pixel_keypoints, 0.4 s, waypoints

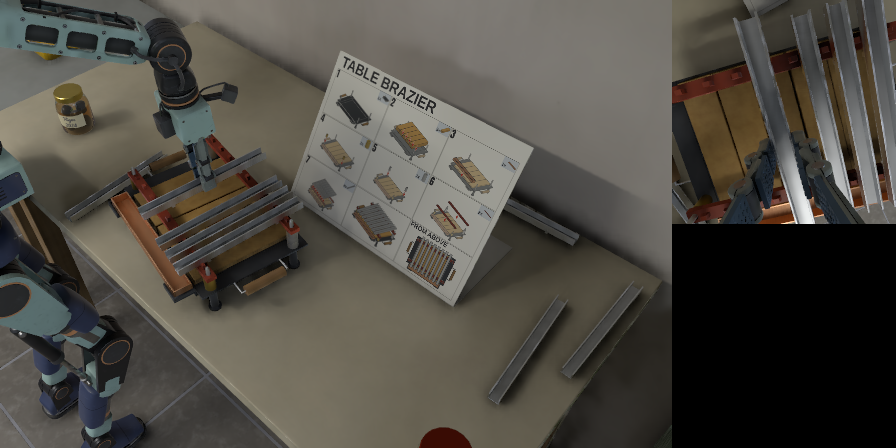R -247 -90 1187, 5 65 76, 58 60 -55, 21. Base. Camera 963, 1 -69 -72

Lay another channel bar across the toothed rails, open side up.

R359367499370434496378447501 B500500500
